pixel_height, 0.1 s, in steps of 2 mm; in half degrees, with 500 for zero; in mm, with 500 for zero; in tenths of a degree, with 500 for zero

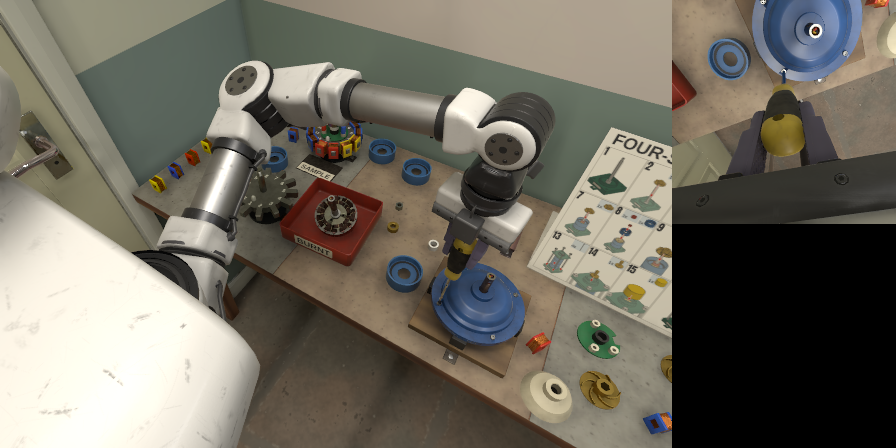R 188 474 330, 0 100 0, 75 0 -66, 30. Base. Camera 1499, 0 77 63, 100 1 0

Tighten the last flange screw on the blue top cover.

R459253510499561501490 B500500500
